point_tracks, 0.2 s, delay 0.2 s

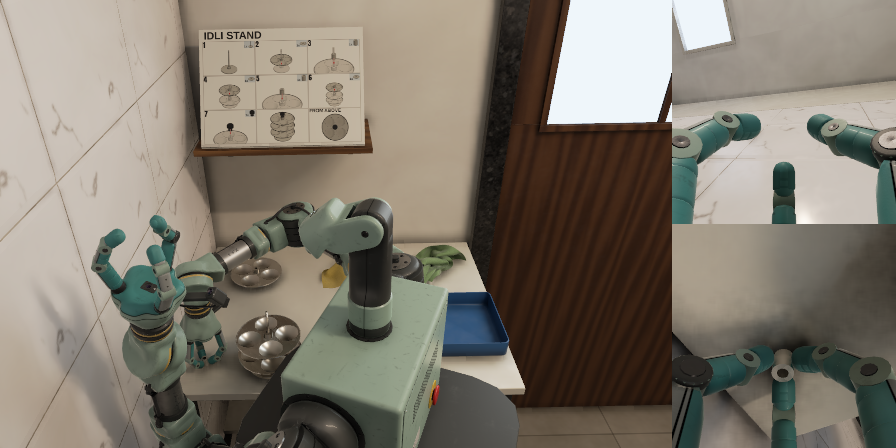R -317 326 1306, -2 86 51, 52 45 -73, 15, tips 0 -17 145, 13 8 145, -13 7 145. L -234 19 659, 17 -71 -68, 34 -61 72, 40, tips 0 28 146, 24 -14 147, -24 -14 146. Base. Camera 959, -2 -86 -51
0: (198.5, 319.9, 1.245)
1: (201.3, 353.5, 1.319)
2: (206.3, 362.7, 1.293)
3: (0.000, -0.017, 0.145)
4: (0.013, 0.008, 0.145)
5: (-0.013, 0.007, 0.145)
10: (148.9, 299.5, 0.741)
11: (156.8, 224.0, 0.681)
12: (127.4, 254.9, 0.638)
13: (0.000, 0.028, 0.146)
14: (0.024, -0.014, 0.147)
15: (-0.024, -0.014, 0.146)
base: (0.000, 0.000, 0.000)

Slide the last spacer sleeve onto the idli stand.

0: (198.5, 319.8, 1.245)
1: (202.4, 355.4, 1.314)
2: (205.2, 360.6, 1.299)
3: (0.000, -0.007, 0.140)
4: (0.001, 0.000, 0.138)
5: (0.000, 0.000, 0.138)
10: (148.8, 299.4, 0.741)
11: (156.7, 223.8, 0.681)
12: (127.1, 254.9, 0.638)
13: (0.000, 0.028, 0.147)
14: (0.024, -0.014, 0.146)
15: (-0.024, -0.014, 0.147)
